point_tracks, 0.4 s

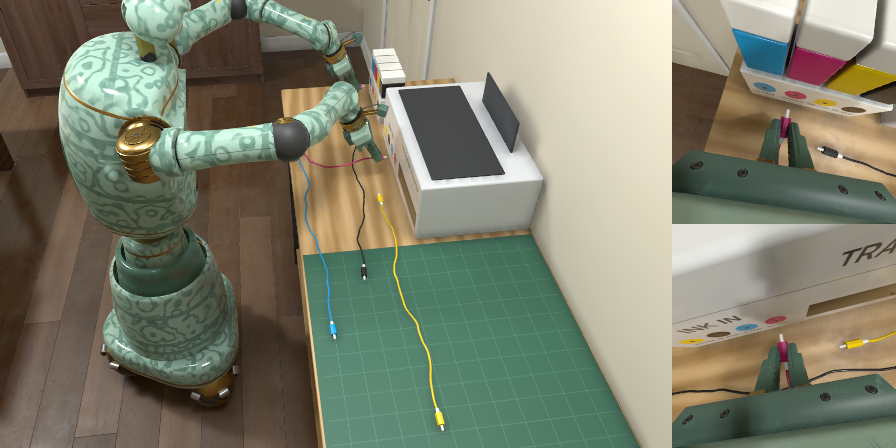R 113 -190 1676, 49 60 63, 10 68 -72, 12. L 65 -440 1943, 49 57 66, 15 69 -71, 12. Base. Camera 1935, 0 -72 -69
0: (355.5, 123.3, 1.600)
1: (375.1, 150.4, 1.687)
2: (376.9, 157.4, 1.664)
10: (336.7, 56.6, 1.864)
11: (356.1, 87.5, 1.932)
12: (354.4, 82.2, 1.955)
base: (0.000, 0.000, 0.000)

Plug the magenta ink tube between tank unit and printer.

0: (356.9, 126.3, 1.608)
1: (376.7, 153.9, 1.692)
2: (378.0, 158.3, 1.678)
10: (337.9, 58.9, 1.873)
11: (356.9, 88.7, 1.944)
12: (355.9, 85.4, 1.958)
